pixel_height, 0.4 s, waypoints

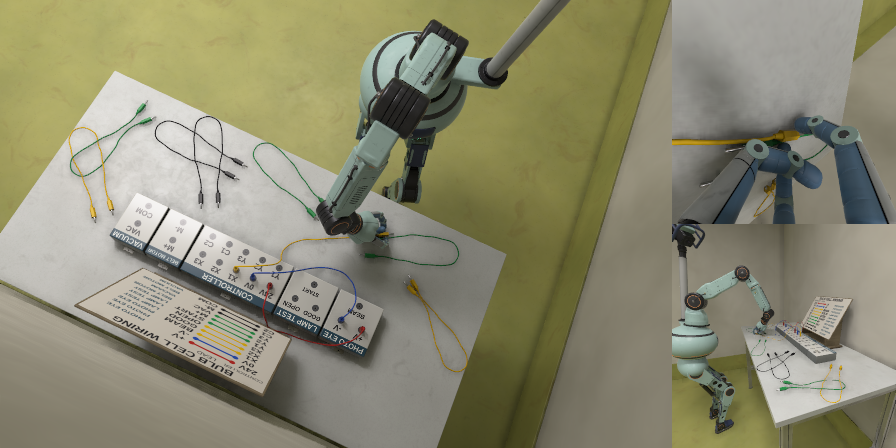R 299 1521 458, 62 78 7, 78 -62 6, 33, tips 0 28 102, 19 11 147, -20 11 147. Base. Camera 1531, 11 95 30, 99 -11 0

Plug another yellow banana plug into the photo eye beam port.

R379233009500501500472t500500499i484490493m516490493 B499500500
